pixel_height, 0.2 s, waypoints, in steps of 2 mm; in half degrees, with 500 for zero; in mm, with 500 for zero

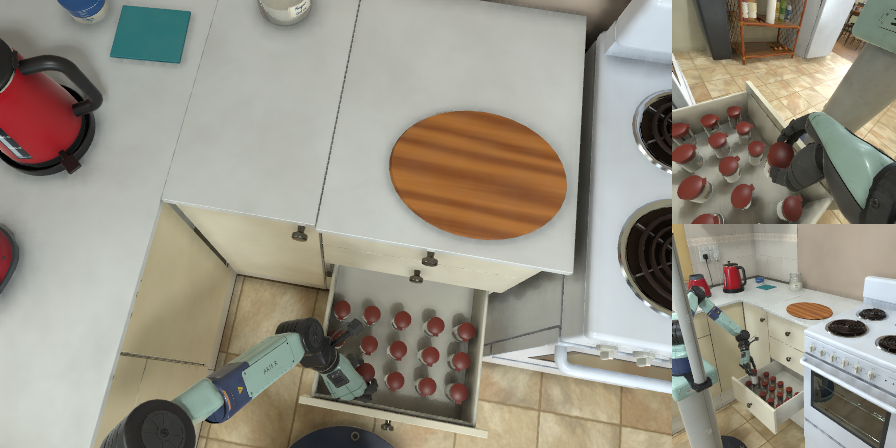R 64 1250 24, 37 91 17, 41 0 -91, 36, tips 15 21 124, 24 72 125, 6 73 125, -10 43 56, -22 42 51. Camera 1819, 0 96 29, 100 0 0

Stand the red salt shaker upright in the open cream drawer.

R364371273500500500485t501516496i499491498m500491497r500500500l501500500
